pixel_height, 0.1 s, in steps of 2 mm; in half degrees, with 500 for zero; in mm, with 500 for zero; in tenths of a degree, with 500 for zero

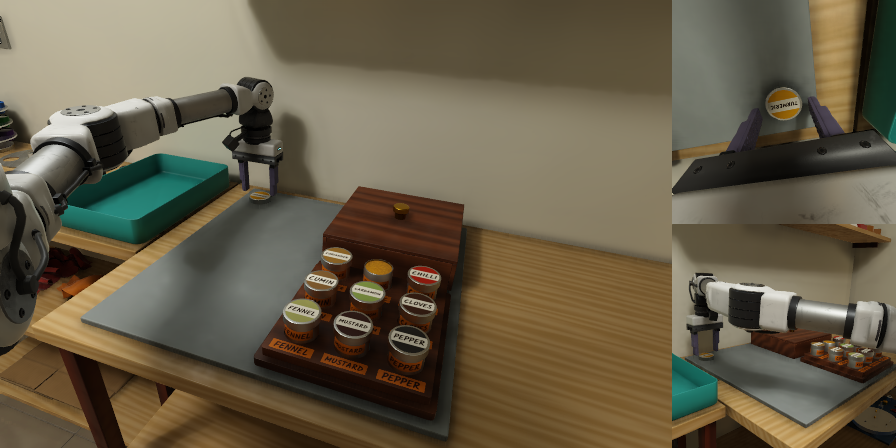R -170 398 901, 1 100 0, -95 1 31, 65. Base. Camera 1302, 2 48 88, 100 -5 0

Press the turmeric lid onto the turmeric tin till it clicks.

R259191446500500500500 B500500500
